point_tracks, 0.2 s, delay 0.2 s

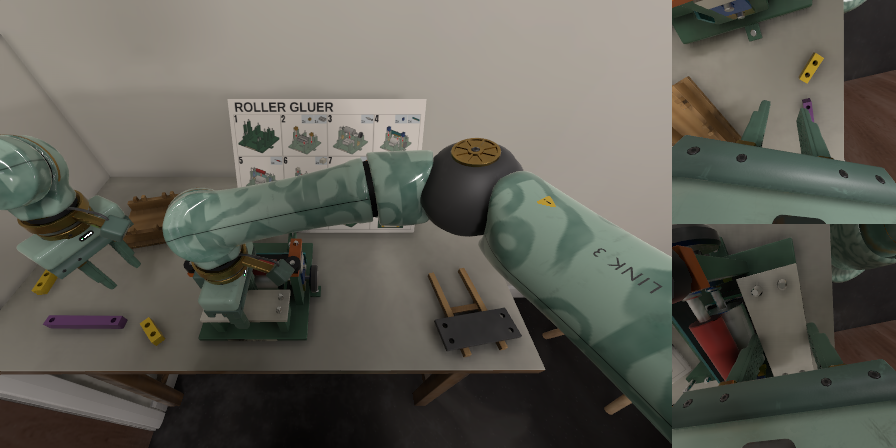R -154 138 481, 0 66 75, 0 75 -66, 55. L -362 79 469, 0 66 75, -45 67 -59, 35. Base. Head 0 49. Camera 535, 0 -66 -75
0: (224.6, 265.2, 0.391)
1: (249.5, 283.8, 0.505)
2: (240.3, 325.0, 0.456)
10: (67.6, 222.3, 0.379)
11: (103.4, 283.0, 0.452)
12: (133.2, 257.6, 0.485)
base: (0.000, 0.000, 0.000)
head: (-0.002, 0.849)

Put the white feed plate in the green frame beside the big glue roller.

0: (225.6, 265.5, 0.392)
1: (251.2, 280.4, 0.512)
2: (239.7, 329.7, 0.452)
10: (67.7, 222.3, 0.379)
11: (103.5, 283.0, 0.453)
12: (133.3, 257.6, 0.485)
